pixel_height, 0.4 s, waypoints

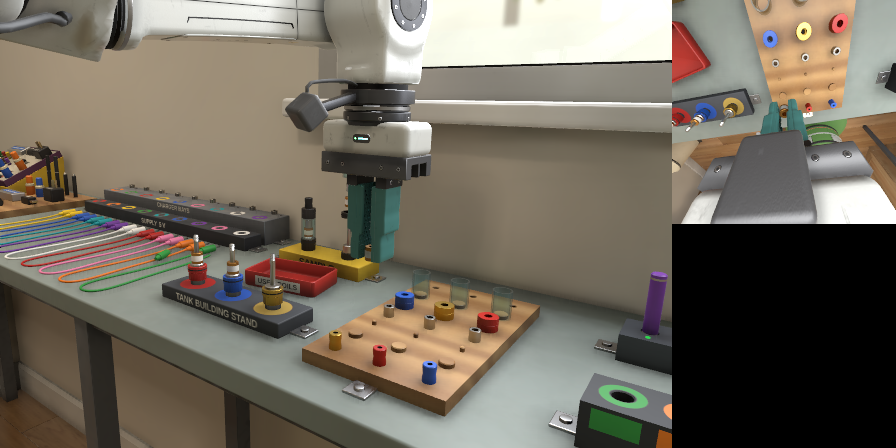R 39 140 507, 0 100 0, 80 0 -59, 13. Base. Camera 246, 0 23 97, 100 -2 0

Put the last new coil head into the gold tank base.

R289232107499500500497 B500500500
